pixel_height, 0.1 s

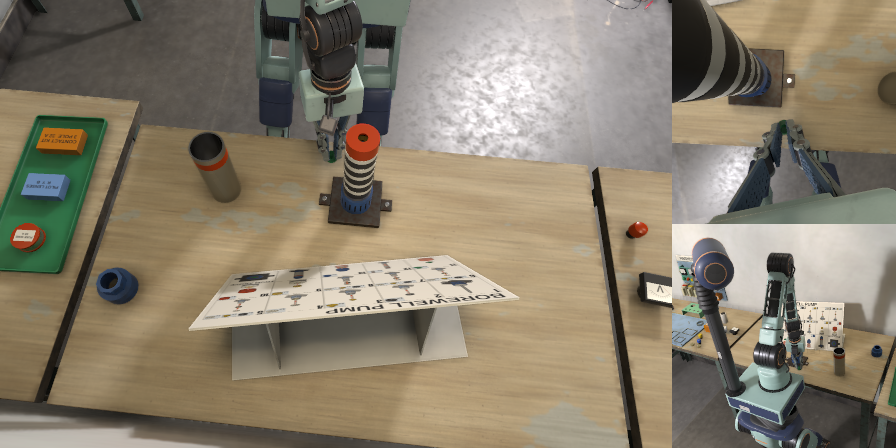R -1 722 472, 0 100 -7, -98 -1 -21, 11. Base. Camera 784, 1 92 40, 100 -1 0

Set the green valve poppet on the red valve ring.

R316146069500500500497 B500500500
